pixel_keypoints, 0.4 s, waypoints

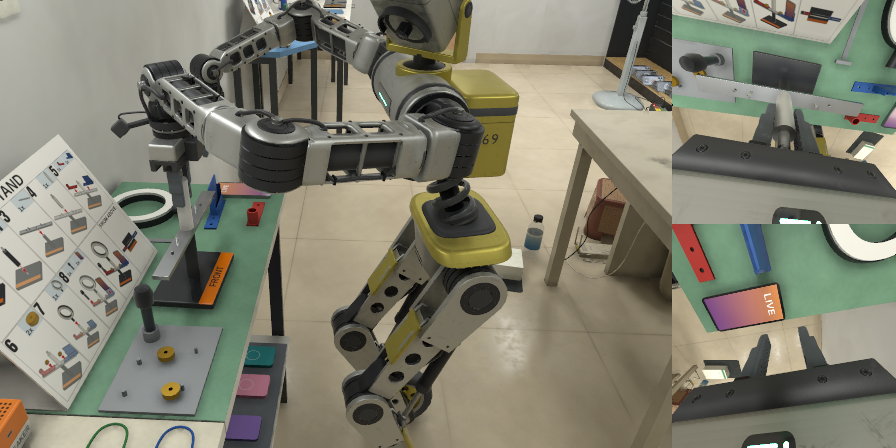R -303 -182 1404, -1 86 52, -100 0 -1, 40. L -277 -51 1003, -1 86 52, 12 -51 85, 24. Base. Camera 1472, 1 -86 -52

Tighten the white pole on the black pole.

R375323500 L337363500359447503334466498 B500500500
